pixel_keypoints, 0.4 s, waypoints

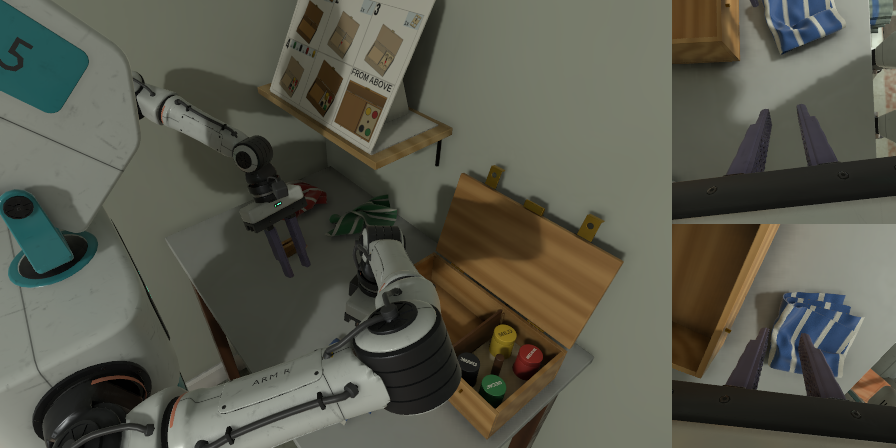R 63 231 875, -4 76 64, -54 53 -66, 40. L -86 91 966, 30 88 36, -75 45 -49, 35. Base. Camera 818, -5 -76 -64

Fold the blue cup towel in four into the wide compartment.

R553644479549676490532709494 L488590421493669443509642450
